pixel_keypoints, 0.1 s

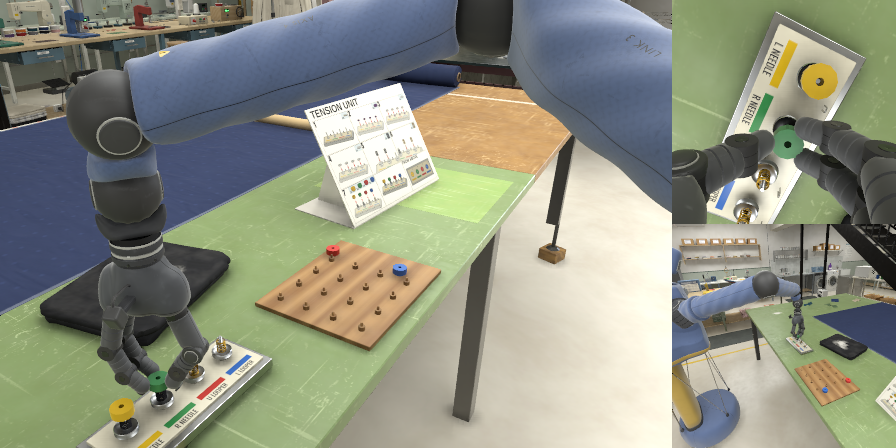R -235 199 725, 0 91 42, -99 -7 16, 16, tips 0 -20 176, 15 18 178, -15 20 178. Base. Camera 1422, 0 -90 -43

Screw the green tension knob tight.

R310609499329727497317717504t500507497i500495499m500495498 B500500500
